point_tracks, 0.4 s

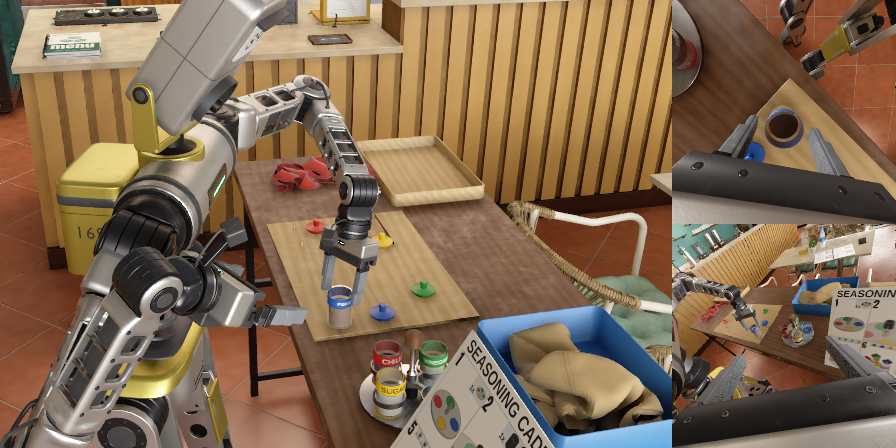R -93 90 1091, 54 13 83, 73 42 -54, 110. L 10 132 1645, -16 93 32, -71 -33 62, 70. Base. Camera 949, 2 -89 -46
0: (201.5, 286.4, 0.991)
1: (230.6, 269.9, 1.126)
2: (299.0, 316.2, 1.056)
10: (350.2, 233.5, 1.607)
11: (324.0, 281.7, 1.673)
12: (356.5, 299.2, 1.617)
base: (0.000, 0.000, 0.000)

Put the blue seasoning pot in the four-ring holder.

0: (201.5, 286.4, 0.991)
1: (230.6, 269.9, 1.126)
2: (299.0, 316.3, 1.056)
10: (349.9, 237.2, 1.610)
11: (323.9, 285.1, 1.677)
12: (356.3, 302.8, 1.621)
